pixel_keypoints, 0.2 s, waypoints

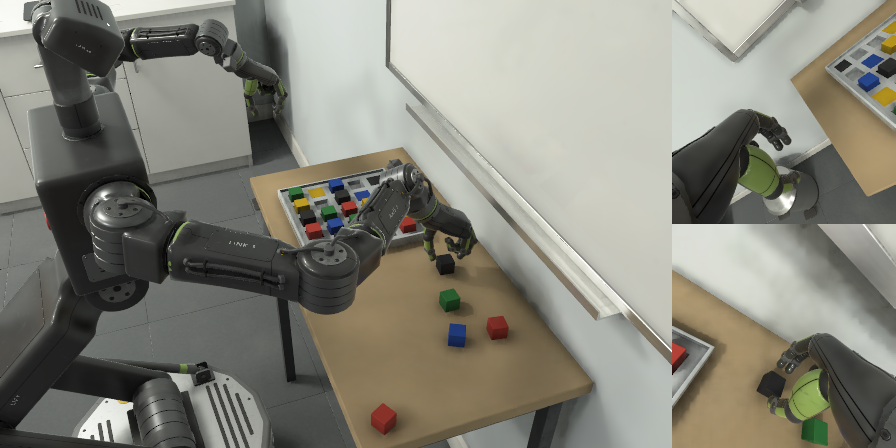R 224 58 1328, 3 79 61, 98 -15 15, 40, tips 15 19 125, 24 75 126, 6 74 126, -10 40 66, -21 39 60. L -173 -283 1620, 3 79 61, -95 21 -23, 37, tips 15 -21 124, 23 -73 125, 6 -73 125, -10 -41 66, -21 -39 59. Base. Camera 1669, -3 -79 -61

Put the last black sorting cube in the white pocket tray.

R612478507592553507623544507t500499500i500500500m500500500r500500499l500500500 L425261500421332501440326500t500500500i500500500m500500500r500500500l500500500 B500500500
